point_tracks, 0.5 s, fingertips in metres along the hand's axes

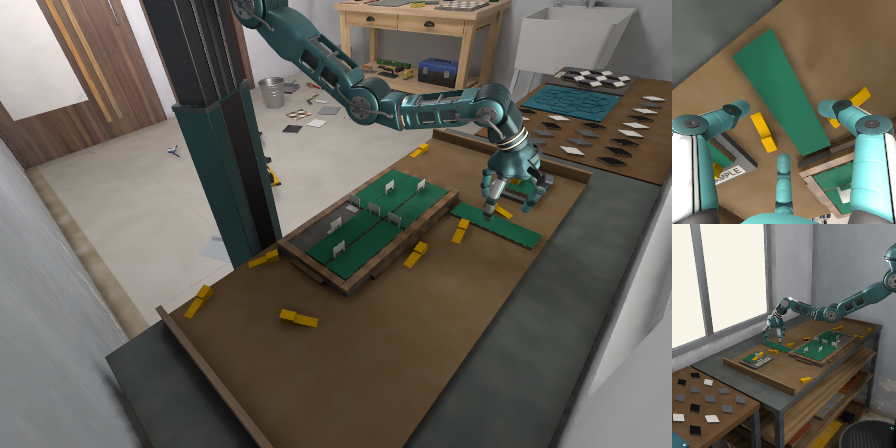R 384 -45 793, 7 77 64, -96 -12 24, 90, tips 0 -54 152, 46 27 152, -46 27 153. Base. Camera 563, -7 -77 -64
0: (513.4, 157.9, 0.716)
1: (525.5, 206.1, 0.779)
2: (474.5, 201.2, 0.806)
3 thumb: (0.000, -0.054, 0.152)
4 index: (0.046, 0.027, 0.152)
5 middle: (-0.046, 0.027, 0.153)
base: (0.000, 0.000, 0.000)

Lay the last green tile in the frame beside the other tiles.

0: (508.2, 174.8, 0.743)
1: (520.6, 220.1, 0.806)
2: (471.1, 215.0, 0.833)
3 thumb: (0.000, -0.053, 0.152)
4 index: (0.047, 0.027, 0.152)
